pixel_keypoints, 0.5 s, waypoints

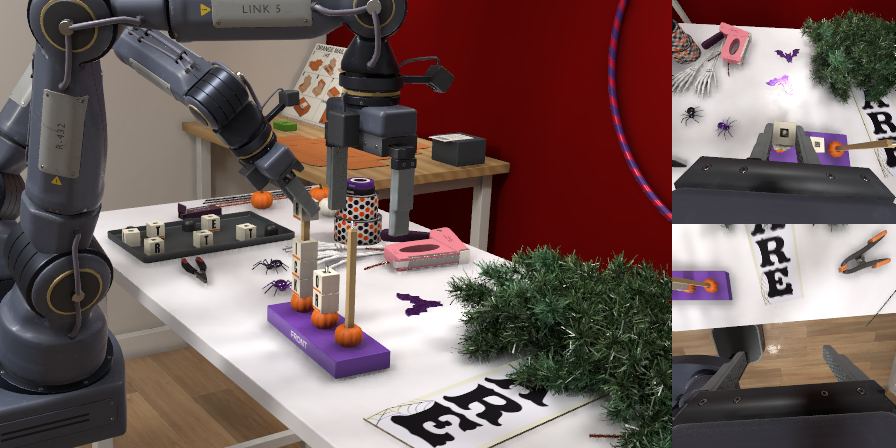R 34 -15 1032, -3 96 27, 54 24 -80, 110. L -47 -30 1435, 54 67 51, 47 25 -84, 29. Base. Camera 571, 3 -96 -27

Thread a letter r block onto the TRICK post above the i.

R533319500498460500564500500 L424420507475506508462496504 B500500500
